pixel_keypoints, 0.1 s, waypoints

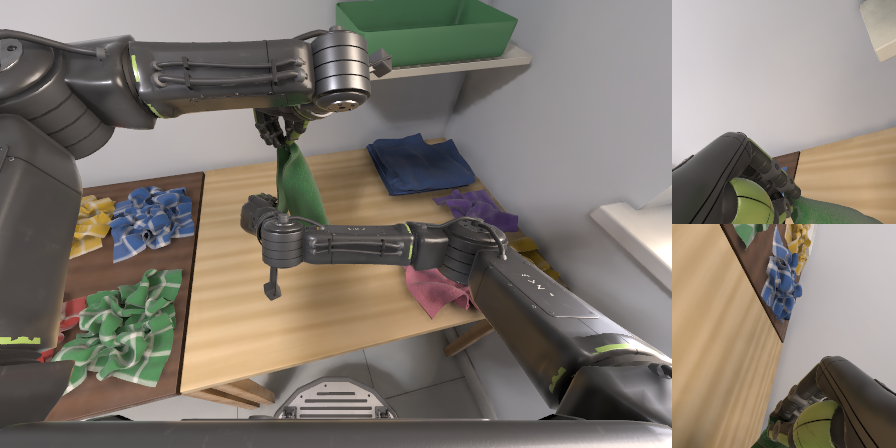R -144 -16 612, 21 -19 96, -96 -21 17, 0, tips 15 40 126, 20 51 126, 3 53 126, -13 47 122, -28 49 109. L -88 -163 490, -18 44 88, 65 73 -23, 0, tips 11 -44 123, 23 -51 126, 3 -50 125, -13 -47 122, -27 -49 109. Base. Head 0 52. Camera 1393, 0 -62 -79

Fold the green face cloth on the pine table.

R423504444450493460441490458t504535483i499482491m501489494r500500500l500501500 L458274530461370521455360522t508475487i497517492m502508495r500499500l500499500 B500500500 E500496
